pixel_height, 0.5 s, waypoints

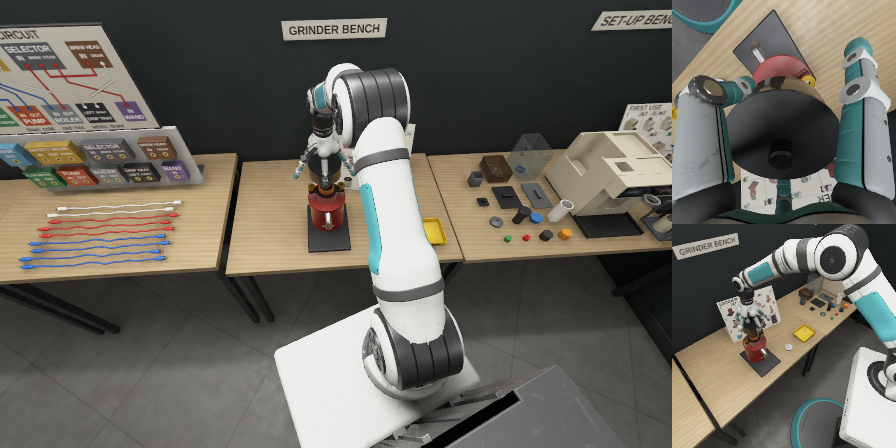R -38 705 728, 0 100 -1, -6 1 100, 105, tips 0 -63 147, 97 -31 142, 35 48 146, -35 48 147, -95 -31 143. Base. Camera 1007, 0 82 58, 100 0 0

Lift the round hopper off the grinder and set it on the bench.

R291170300500525500485t500525496i500500500m486481497r513479497l500499500 B500500500
